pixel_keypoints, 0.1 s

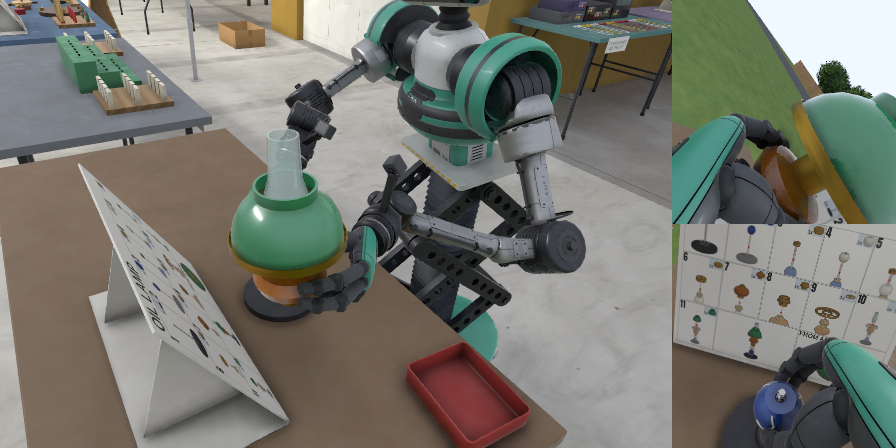R -98 25 841, 19 97 15, -87 24 -43, 43, tips 15 17 124, 24 74 125, 6 75 125, -10 41 57, -21 41 52. L -49 57 593, -92 13 -37, -37 -55 74, 80, tips 13 3 125, 23 -91 126, 5 -93 125, -8 -30 77, -22 -42 51. Base. Camera 618, 5 -84 -55

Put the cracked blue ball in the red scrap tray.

R429386472456485470430494477t502522495i499489498m500489497r499500499l500500500 L545543500451535491471597509t506453497i499521499m501524497r500499503l500500500 B500500500
